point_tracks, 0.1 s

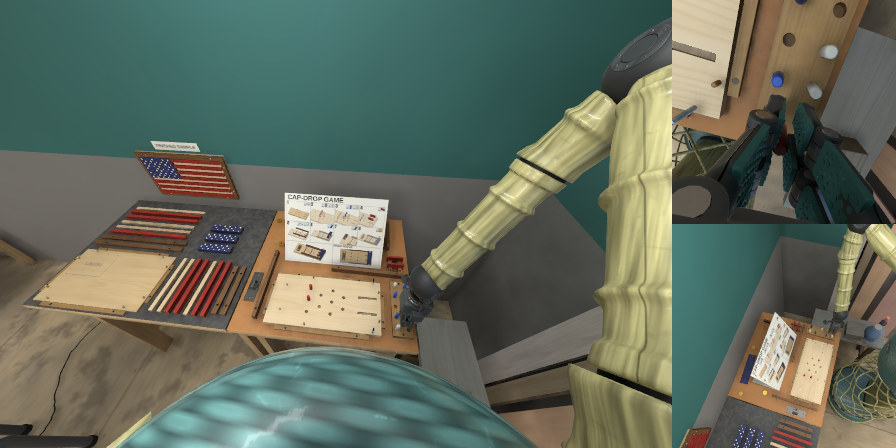R 231 307 734, 0 69 72, 99 8 -8, 10. Base. Camera 1684, 0 -70 -72
0: (414.9, 300.3, 0.648)
1: (400.6, 316.1, 0.735)
2: (410.1, 317.2, 0.733)
base: (0.000, 0.000, 0.000)

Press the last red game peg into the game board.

0: (397.7, 295.5, 0.648)
1: (387.1, 312.2, 0.735)
2: (393.3, 312.9, 0.733)
